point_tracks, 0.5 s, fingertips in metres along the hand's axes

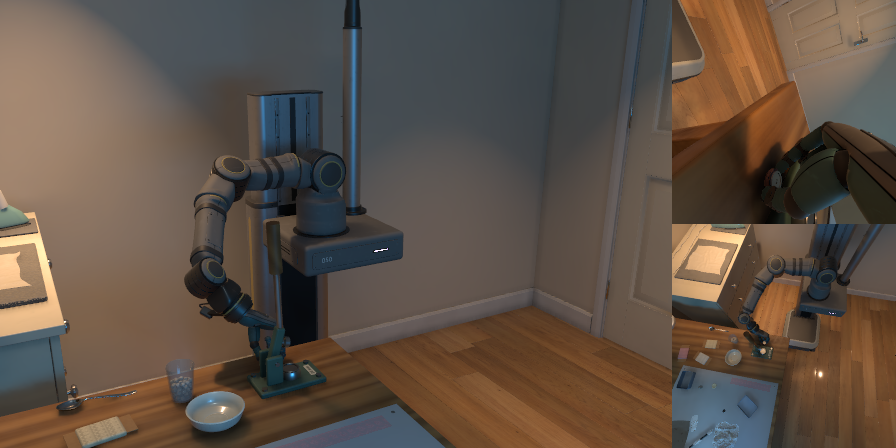R -127 276 1264, 21 97 -11, 87 -14 46, 8, tips 13 25 104, 14 55 105, 6 37 55. Camera 636, 0 -96 -28
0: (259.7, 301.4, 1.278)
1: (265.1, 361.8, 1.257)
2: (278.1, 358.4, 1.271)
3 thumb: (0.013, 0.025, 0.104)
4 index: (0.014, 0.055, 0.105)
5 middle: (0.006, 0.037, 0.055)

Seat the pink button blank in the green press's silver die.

0: (268.0, 287.4, 1.270)
1: (270.6, 348.0, 1.249)
2: (280.4, 346.5, 1.255)
3 thumb: (0.014, 0.037, 0.101)
4 index: (0.015, 0.044, 0.101)
5 middle: (0.006, 0.037, 0.053)
